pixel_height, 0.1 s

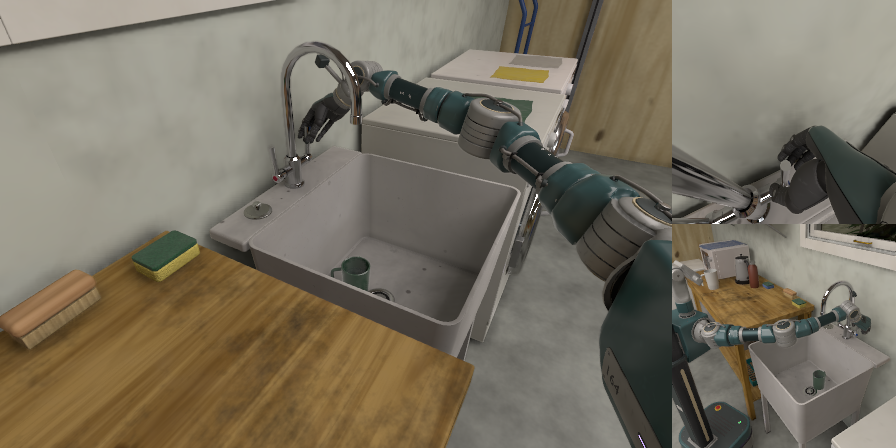R -90 407 998, -55 77 -32, -32 17 93, 32, tips 15 23 124, 21 70 126, 4 70 125, -12 71 122, -27 72 110. Camera 812, -1 57 82, 100 2 0

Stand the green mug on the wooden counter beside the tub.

R305136405500500500499t500500500i500500499m500500500r500499500l500500500
